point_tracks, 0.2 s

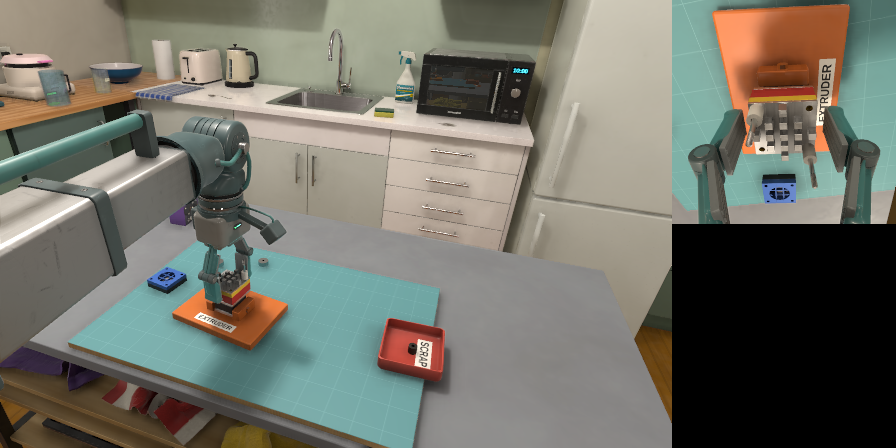R -172 93 662, -4 88 47, -43 41 -81, 63. Camera 1271, 4 -88 -47
0: (221.8, 214.5, 0.606)
1: (243.8, 268.2, 0.695)
2: (210.7, 295.0, 0.628)

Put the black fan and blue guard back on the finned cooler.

0: (219.3, 194.2, 0.590)
1: (242.0, 251.9, 0.679)
2: (207.9, 277.5, 0.612)
